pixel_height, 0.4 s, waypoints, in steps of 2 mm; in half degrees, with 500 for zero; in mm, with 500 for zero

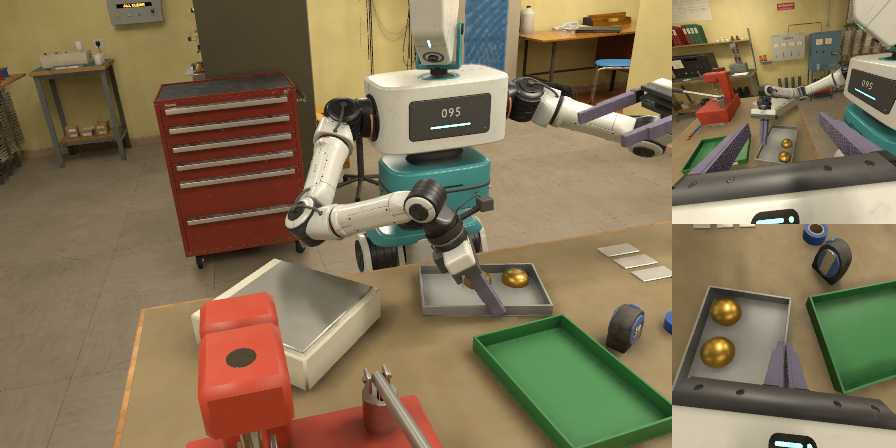R 263 595 858, 51 86 -4, -9 0 -100, 3. L 495 306 1017, -95 26 -15, -17 -6 98, 128. Camera 1475, -3 42 91, 100 7 0

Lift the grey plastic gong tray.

R495300448500500500497 L604126585
